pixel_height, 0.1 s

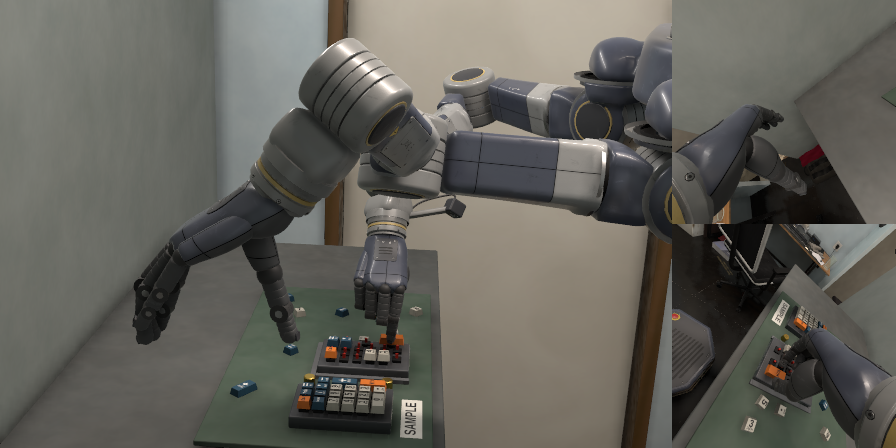R 93 552 1242, 0 100 0, -11 0 -99, 10, tips 15 28 124, 16 62 126, 7 44 72, -10 40 64, -21 39 58. L -93 320 724, 0 100 0, 99 0 -12, 96, tips 15 12 123, 21 -106 124, 4 -106 125, -13 -107 122, -28 -104 102. Base. Camera 607, 1 30 95, 100 -2 0

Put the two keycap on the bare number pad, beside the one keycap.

R390323062500504500503t501500500i499504500m500500501r500500501l500500501 L221324287 B500500500
